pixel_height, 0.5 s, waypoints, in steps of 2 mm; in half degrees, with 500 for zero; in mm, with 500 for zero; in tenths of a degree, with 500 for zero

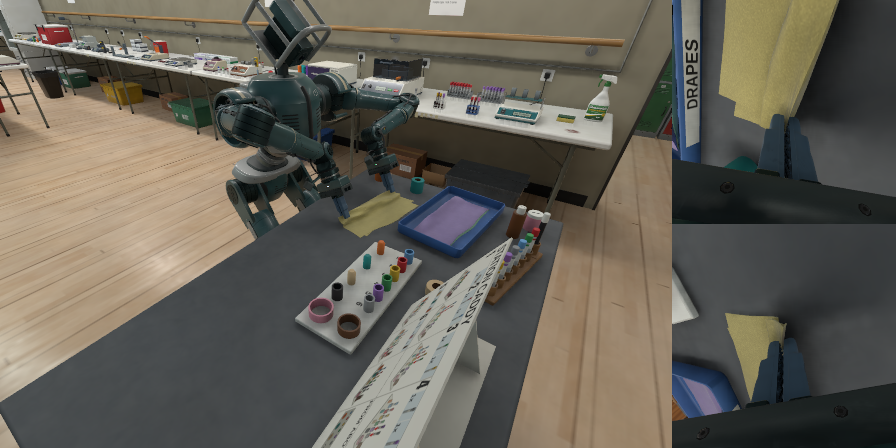R 36 567 927, 37 87 -32, -65 49 58, 2. L 210 568 1112, 37 87 -34, -64 50 59, 3. Base. Camera 1333, 1 55 84, 100 -1 0

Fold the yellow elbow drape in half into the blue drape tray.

R339214378500500500501 L385189378500500500502 B500500500
